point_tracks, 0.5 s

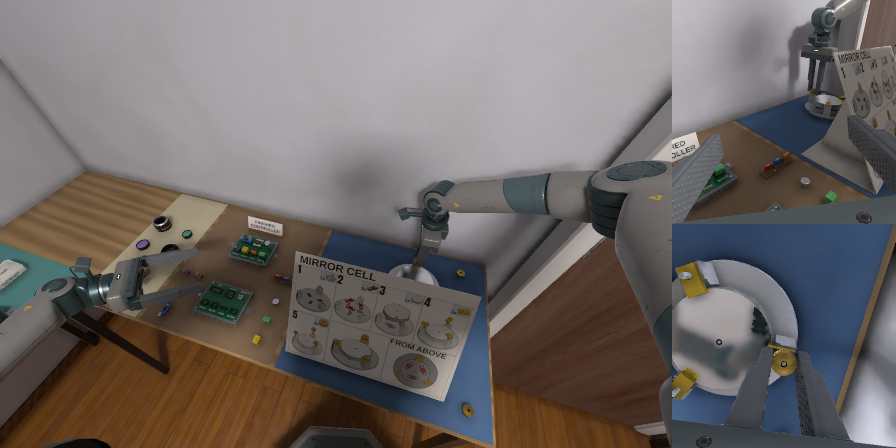R 265 109 888, 0 67 74, 24 -72 65, 23. L -355 113 701, 91 -18 38, 41 51 -76, 128. Base. Camera 1567, 0 -67 -74
0: (427.7, 232.8, 0.800)
1: (418.1, 262.8, 0.874)
2: (418.7, 251.9, 0.903)
10: (137.3, 280.3, 0.656)
11: (194.6, 288.2, 0.645)
12: (192.7, 250.9, 0.757)
base: (0.000, 0.000, 0.000)

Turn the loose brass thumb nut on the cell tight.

0: (427.7, 232.8, 0.801)
1: (412.3, 262.1, 0.877)
2: (424.4, 252.7, 0.901)
10: (137.3, 280.2, 0.656)
11: (194.7, 288.2, 0.646)
12: (192.7, 250.9, 0.758)
